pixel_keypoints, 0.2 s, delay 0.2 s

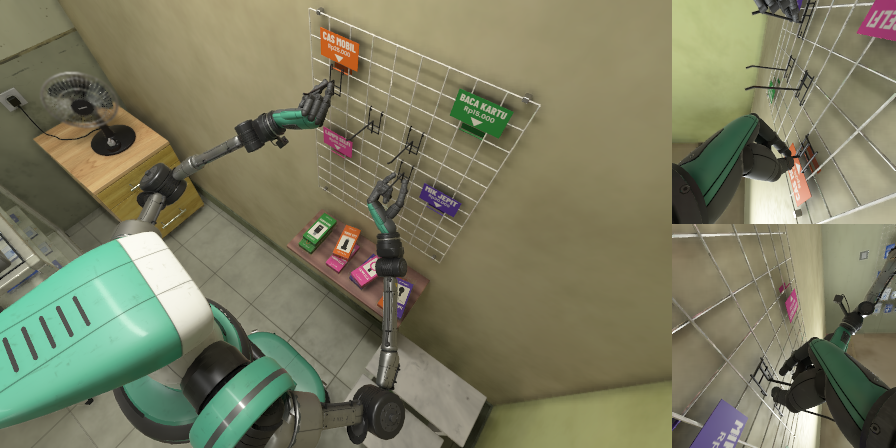R 157 -111 852, 48 -85 -20, -79 -52 32, 10, tips 16 29 125, 16 64 126, 6 43 74, -10 40 66, -21 39 60. L -21 -314 763, 55 -82 -18, -74 -58 34, 0, tips 15 -39 124, 16 -53 126, 6 -45 65, -10 -41 58, -21 -41 52. Base. Camera 1131, 1 -52 -85

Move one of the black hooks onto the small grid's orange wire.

R537492497565435498557429495t499501500i499499500m500501500r500500500l500501500 L462362500486291501494299498t501493498i501508497m500500500r500500500l501501500
